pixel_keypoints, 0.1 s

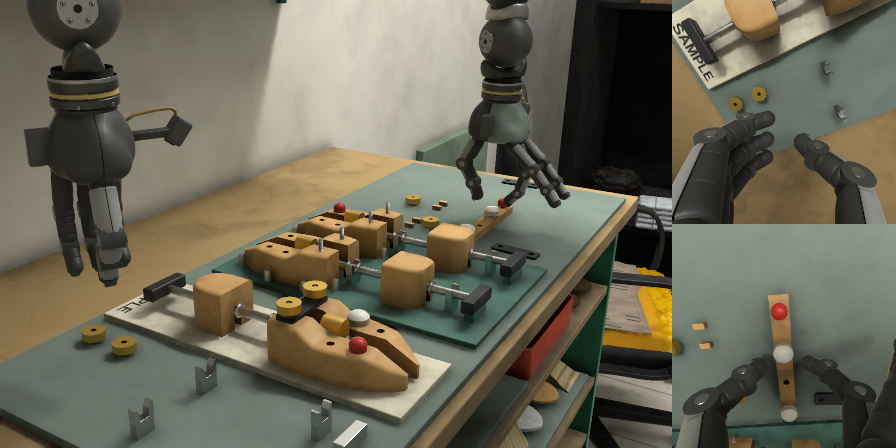R 247 -49 1184, 0 94 34, 84 19 -51, 34, tips 0 -27 145, 23 102 129, 0 25 147, -23 102 129. L -222 35 720, 0 94 34, 49 30 -82, 20, tips 0 19 145, 23 -18 147, 0 -18 147, -23 -18 147. Base. Camera 1320, 1 -94 -34

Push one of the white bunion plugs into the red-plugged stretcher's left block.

R660357506638463507672473505t500500500i500500500m500500500r500500501 L254369500272562503263544498t500500500i500500500m500500500r500500500 B500500500
